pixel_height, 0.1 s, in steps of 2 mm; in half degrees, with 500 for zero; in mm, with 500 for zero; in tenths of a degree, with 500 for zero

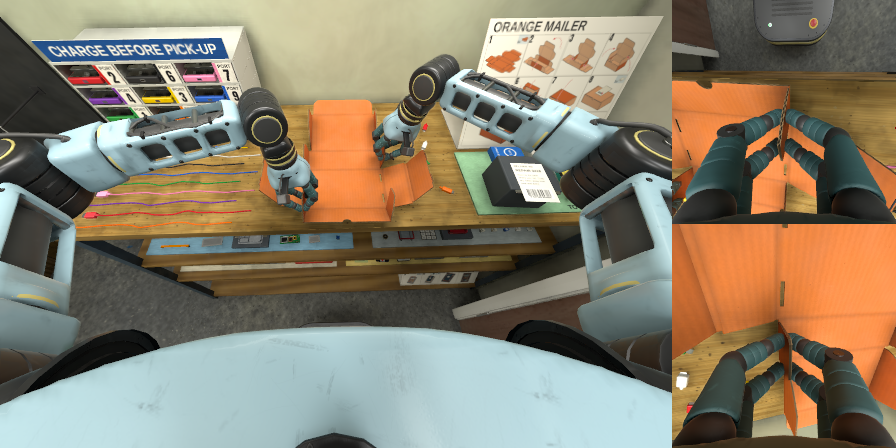R 132 450 474, -22 96 19, -98 -21 -7, 0, tips 18 -5 130, 19 8 131, -19 8 130, -19 -6 131. L -79 448 308, 16 99 -2, -99 16 -3, 0, tips 19 7 130, 19 -6 130, -19 -6 131, -19 6 130. Base. Camera 1352, 0 88 48, 100 0 0

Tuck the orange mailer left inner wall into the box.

R383152452518499501501t500519489i500470480m500470480r500530479 L303193452458499498500t500479488i500527481m500532479r500473482 B500500500
